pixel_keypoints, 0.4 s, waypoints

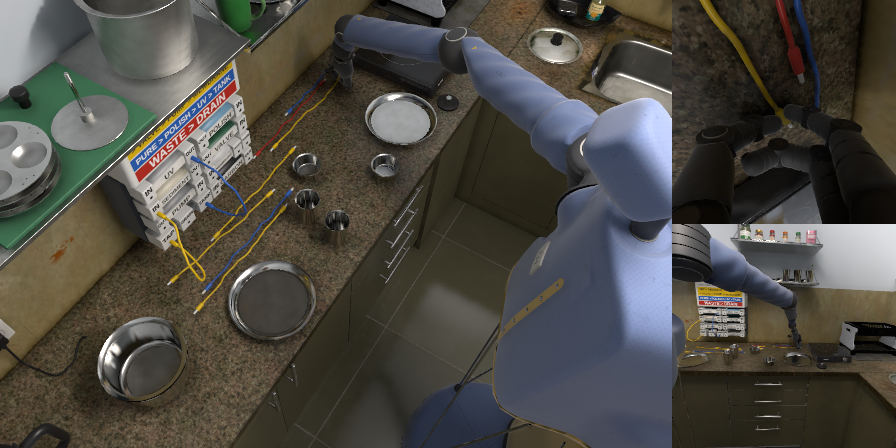R 17 -550 2147, -3 11 99, -48 -87 8, 0, tips 0 -14 168, 15 8 174, -15 -26 119. Base. Camera 1502, 0 -55 -83

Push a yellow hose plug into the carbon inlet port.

R505260498505282498502275498t500505501i500495499m500500500 B500500500
